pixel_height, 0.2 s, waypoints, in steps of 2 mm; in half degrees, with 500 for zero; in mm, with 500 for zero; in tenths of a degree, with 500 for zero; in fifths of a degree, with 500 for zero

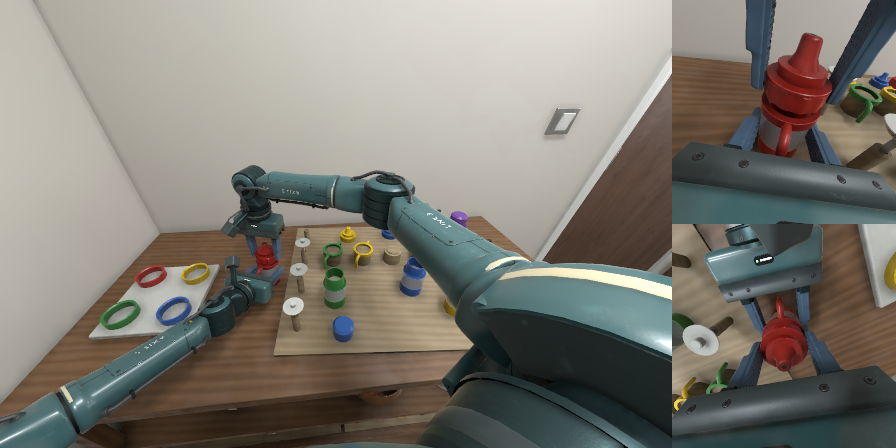R -191 408 464, -1 100 0, -98 -1 21, 57. L -192 468 464, 22 30 93, 97 1 -24, 56. Base. Head -35 34. Camera 1333, 0 56 83, 100 0 0

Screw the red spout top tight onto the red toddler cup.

R265253462500500499490 L268268433500500500491 E500500
